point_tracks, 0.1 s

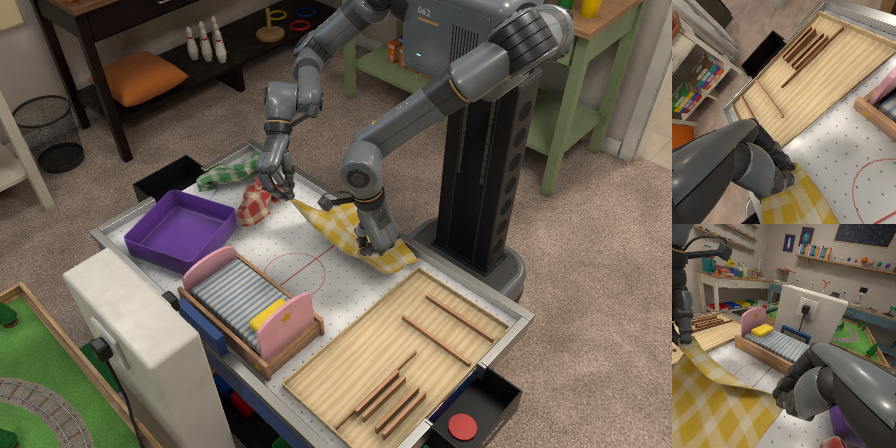R -110 -72 1431, 33 85 41, -56 53 -64, 0, tips 14 43 122, 24 48 124, 6 50 126, -13 47 121. L 63 50 1315, -22 37 90, -67 -73 13, 0, tips 16 -39 124, 24 -50 125, 6 -47 125, -13 -47 121. Base. Camera 1070, -4 -72 -69
0: (268.2, 145.3, 1.382)
1: (290.4, 189.8, 1.438)
2: (285.1, 194.1, 1.425)
3: (0.014, 0.043, 0.122)
4: (0.024, 0.048, 0.124)
5: (0.006, 0.050, 0.126)
6: (-0.013, 0.047, 0.121)
10: (380.9, 226.2, 1.206)
11: (361.4, 243.2, 1.316)
12: (367.8, 250.1, 1.313)
13: (0.016, -0.039, 0.124)
14: (0.024, -0.050, 0.125)
15: (0.006, -0.047, 0.125)
16: (-0.013, -0.047, 0.121)
base: (0.000, 0.000, 0.000)

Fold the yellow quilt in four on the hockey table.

0: (261.8, 150.7, 1.373)
1: (282.2, 196.4, 1.428)
2: (276.6, 200.5, 1.415)
3: (0.020, 0.063, 0.113)
4: (0.023, 0.035, 0.119)
5: (0.006, 0.040, 0.121)
10: (373.1, 232.3, 1.199)
11: (352.9, 251.0, 1.306)
12: (359.3, 258.0, 1.303)
13: (0.020, -0.063, 0.113)
14: (0.023, -0.035, 0.118)
15: (0.006, -0.040, 0.121)
